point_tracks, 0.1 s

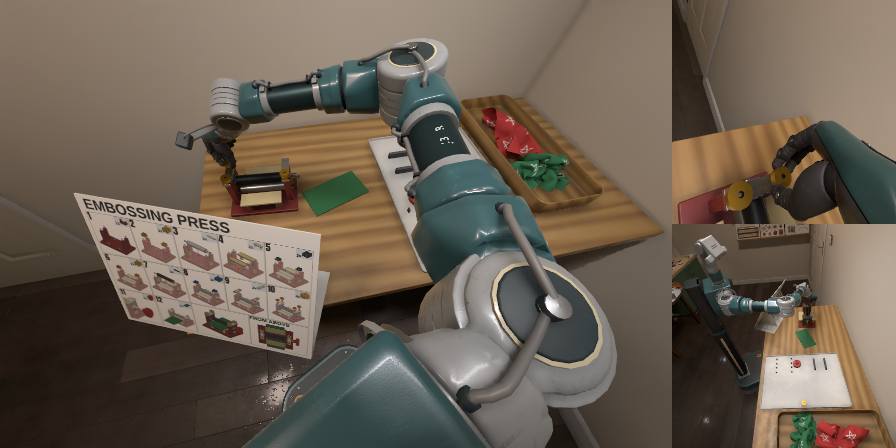R -288 -163 653, -1 53 85, -77 -54 33, 15, tips 11 32 123, 24 60 125, 6 65 125, -10 43 56, -22 41 51. Base. Head -36 58. Camera 1385, 0 -53 -85
0: (206.7, 121.8, 0.551)
1: (230.5, 164.6, 0.647)
2: (222.1, 158.4, 0.659)
3: (0.011, 0.032, 0.123)
4: (0.024, 0.060, 0.125)
5: (0.006, 0.065, 0.125)
6: (-0.010, 0.043, 0.056)
7: (-0.022, 0.041, 0.051)
base: (0.000, 0.000, 0.000)
head: (-0.635, 1.008)

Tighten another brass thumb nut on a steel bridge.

0: (207.0, 121.2, 0.552)
1: (228.8, 163.1, 0.649)
2: (224.9, 158.9, 0.657)
3: (0.021, 0.052, 0.116)
4: (0.021, 0.050, 0.121)
5: (0.006, 0.051, 0.119)
6: (-0.011, 0.042, 0.056)
7: (-0.021, 0.041, 0.051)
